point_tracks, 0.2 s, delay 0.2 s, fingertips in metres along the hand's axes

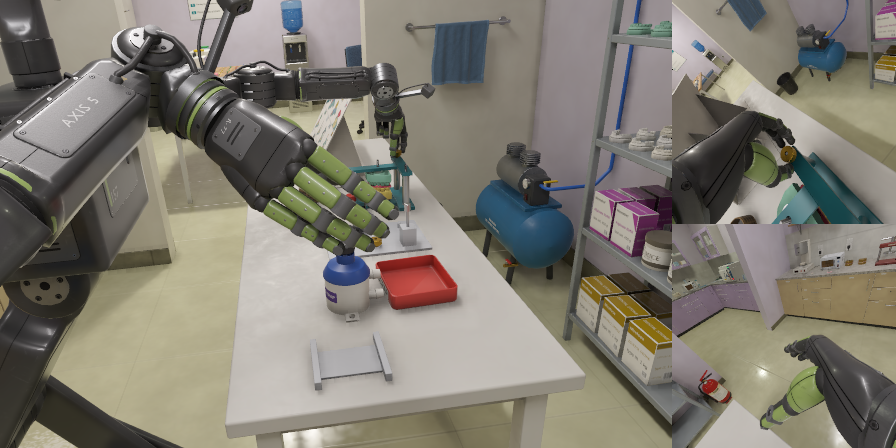R 17 -28 474, 74 45 50, 36 36 -86, 96, tips 15 -12 123, 21 106 124, 4 106 125, -13 107 122, -28 104 102. L 160 -195 1330, 6 91 42, -22 42 -88, 25, tips 9 -26 124, 30 -64 125, 10 -70 125, -9 -42 62, -21 -41 56. Base. Camera 497, -6 -91 -41
0: (247.8, 123.4, 0.414)
1: (331.5, 175.6, 0.524)
2: (380.6, 214.0, 0.424)
3 thumb: (0.015, -0.012, 0.123)
4 index: (0.021, 0.106, 0.124)
5 middle: (0.004, 0.106, 0.125)
6 ring: (-0.013, 0.107, 0.122)
7 little: (-0.028, 0.104, 0.102)
10: (394.8, 103.5, 1.281)
11: (394.3, 151.7, 1.310)
12: (396.3, 146.8, 1.350)
13 thumb: (0.009, -0.026, 0.124)
14 index: (0.030, -0.064, 0.125)
15 middle: (0.010, -0.070, 0.125)
16 ring: (-0.009, -0.042, 0.062)
17 little: (-0.021, -0.041, 0.056)
base: (0.000, 0.000, 0.000)

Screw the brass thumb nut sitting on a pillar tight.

0: (248.4, 123.7, 0.414)
1: (331.9, 175.7, 0.524)
2: (381.1, 214.2, 0.424)
10: (394.9, 103.6, 1.280)
11: (394.7, 151.2, 1.315)
12: (396.3, 147.4, 1.345)
13 thumb: (0.022, -0.035, 0.123)
14 index: (0.017, -0.064, 0.124)
15 middle: (0.000, -0.058, 0.125)
